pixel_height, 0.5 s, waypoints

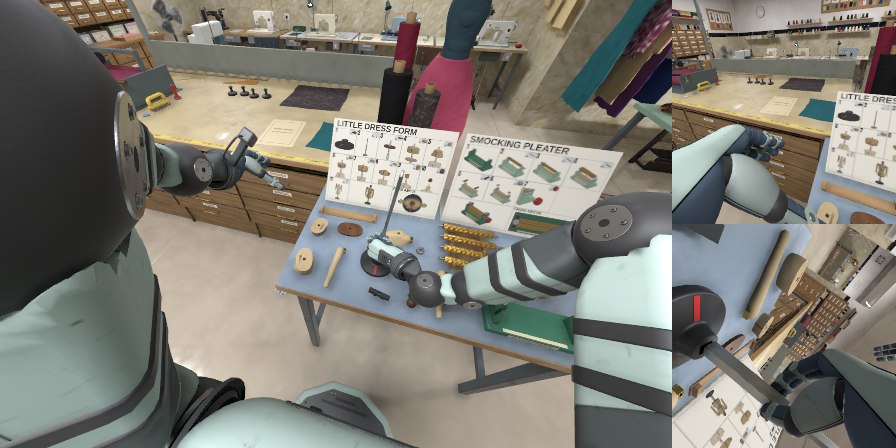R 125 488 377, 22 32 92, -97 2 23, 9, tips 14 28 104, 19 49 105, 8 48 105, -8 36 47. L -138 293 404, 62 70 36, 49 1 -87, 81, tips 13 10 103, 18 -89 104, 3 -89 105, -11 -90 102. Base. Head 15 49. Camera 614, 0 75 66, 100 0 0

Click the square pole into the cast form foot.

R380238124500500500491t505526488i499488494m496488494r500499501 L271172321500500501500 B500500500
